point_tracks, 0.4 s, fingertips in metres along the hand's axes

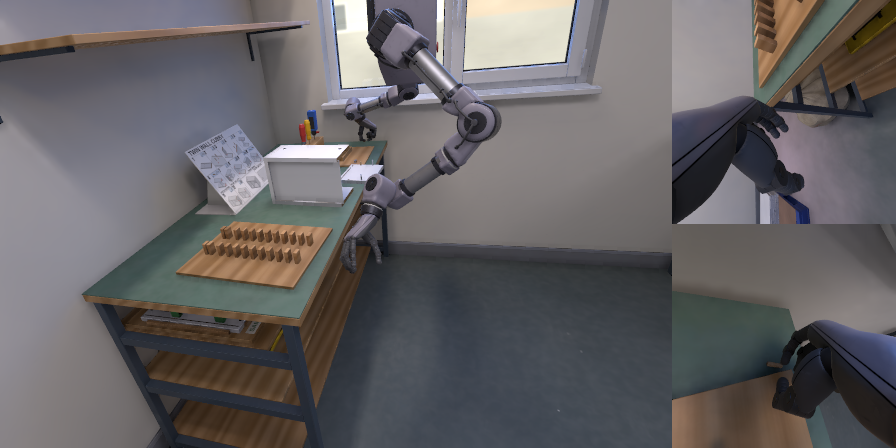R 171 -453 2042, 1 93 37, 85 -20 49, 9, tips 15 30 108, 22 63 110, 5 44 74, -11 40 66, -27 37 60. L 82 115 1048, 30 95 -8, 95 -28 17, 65, tips 15 -6 124, 24 -87 125, 5 -87 125, -14 -86 122, -36 -87 109. Base. Camera 1417, -11 -88 -47
0: (366.3, 118.7, 1.998)
1: (363.8, 141.4, 2.035)
2: (367.9, 140.9, 2.049)
3 thumb: (0.015, 0.030, 0.108)
4 index: (0.022, 0.063, 0.110)
5 middle: (0.005, 0.044, 0.074)
6 ring: (-0.011, 0.040, 0.066)
7 little: (-0.027, 0.037, 0.060)
10: (351.2, 223.2, 1.058)
11: (377.8, 258.9, 1.055)
12: (349.8, 267.9, 1.041)
13 thumb: (0.015, -0.006, 0.124)
14 index: (0.024, -0.087, 0.125)
15 middle: (0.005, -0.087, 0.125)
16 ring: (-0.014, -0.086, 0.122)
17 little: (-0.036, -0.087, 0.109)
base: (0.000, 0.000, 0.000)

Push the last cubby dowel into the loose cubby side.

0: (368.1, 119.1, 1.997)
1: (365.6, 141.6, 2.040)
2: (370.1, 141.1, 2.051)
6 ring: (-0.012, 0.040, 0.065)
10: (351.2, 223.2, 1.058)
11: (377.8, 259.0, 1.055)
12: (349.8, 267.9, 1.041)
13 thumb: (0.015, -0.007, 0.124)
16 ring: (-0.014, -0.087, 0.122)
17 little: (-0.037, -0.087, 0.109)
